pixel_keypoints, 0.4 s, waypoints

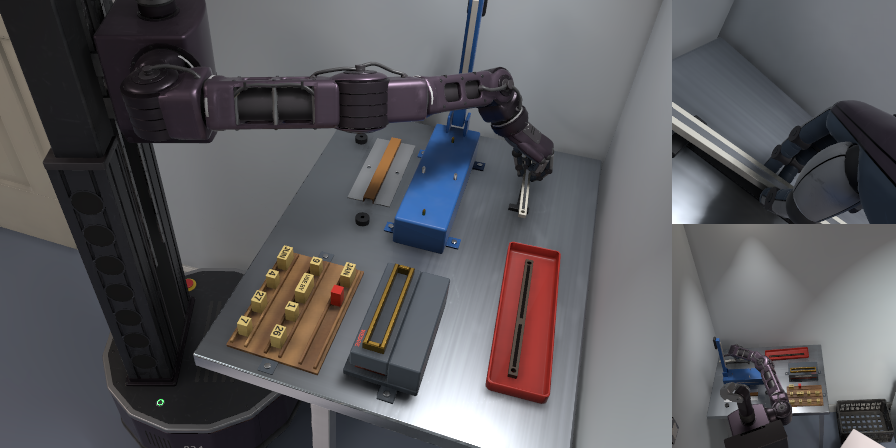R 362 -97 1191, 2 69 72, 94 23 -24, 8, tips 12 28 104, 20 49 106, 5 50 105, -8 34 50, -18 33 45. Base. Camera 778, 0 -73 -68

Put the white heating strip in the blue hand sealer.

R709305457689387458700390460t502512496i499494498m500494498r500500498l500500499 B500500500
